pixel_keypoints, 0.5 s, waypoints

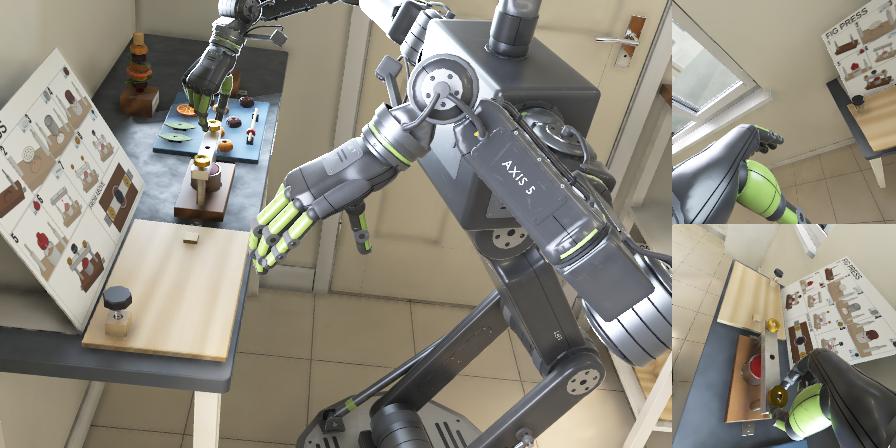R -239 -197 1462, -11 81 57, -48 46 -75, 13, tips 16 28 124, 15 66 125, 7 45 63, -10 43 56, -22 42 51. L -25 26 818, -13 82 56, 96 -5 28, 96, tips 15 12 123, 21 -106 124, 4 -106 125, -13 -107 122, -28 -104 102. Base. Camera 806, 13 -82 -56

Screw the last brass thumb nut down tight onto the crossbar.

R378261499378340502376354496t500495500i500505500m500500501r500500500l501500501 L489389500526530500423539500 B500500500
